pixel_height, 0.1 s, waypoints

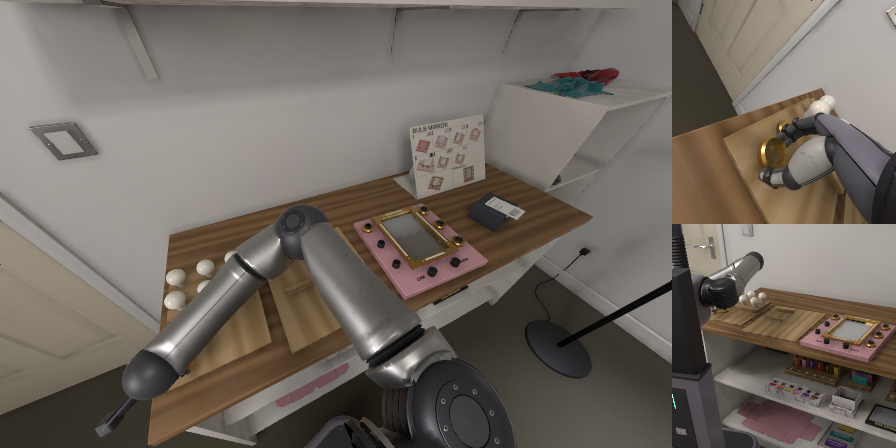R -340 555 157, 0 100 0, -67 0 74, 41, tips 13 11 104, 20 65 105, 5 64 106, -8 35 50. Base. Head -40 43. Camera 600, 0 68 73, 100 0 0

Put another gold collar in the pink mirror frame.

R212338049500501499485t500502500i500499500m500498500r500500503 B500500500 E501500
